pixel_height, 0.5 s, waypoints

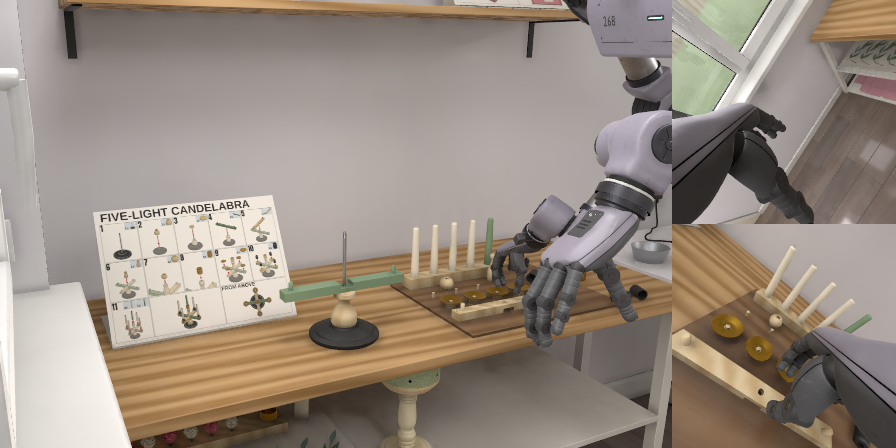R 418 550 1498, -1 100 0, -44 0 90, 42, tips 15 18 124, 23 75 125, 5 75 125, -11 40 66, -27 37 59. L 295 315 731, 18 97 -14, 98 -16 13, 96, tips 15 12 123, 26 -105 124, 5 -106 125, -16 -106 122, -40 -102 103. Base. Camera 618, 0 26 97, 100 0 0

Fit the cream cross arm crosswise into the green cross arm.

R518284064498500498501t500500500i500500500m500501500r500500499l500500500 L581321304500500500500 B500500500
